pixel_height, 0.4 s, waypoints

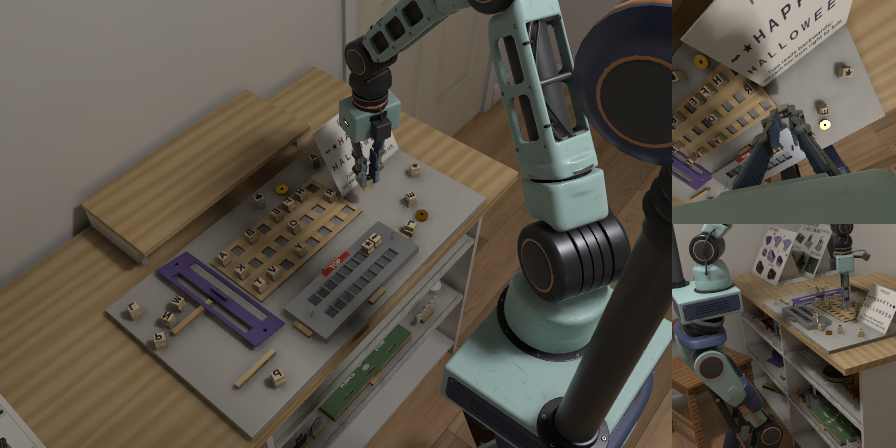R 43 987 984, 0 100 0, 88 0 47, 15. Base. Camera 1095, -1 76 66, 100 2 0

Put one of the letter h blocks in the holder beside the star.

R363203113499580500493 B500500500
